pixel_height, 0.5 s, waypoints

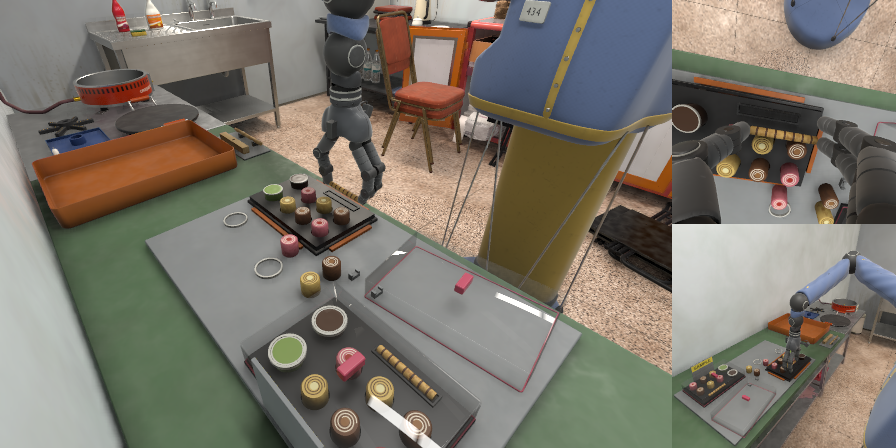R 14 397 678, 0 100 -1, 75 -1 -66, 88, tips 0 -56 176, 15 53 178, -15 56 178. Camera 490, -1 60 80, 100 2 0

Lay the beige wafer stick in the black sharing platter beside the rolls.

R342186067501500500485t500502500i500501500m500496500
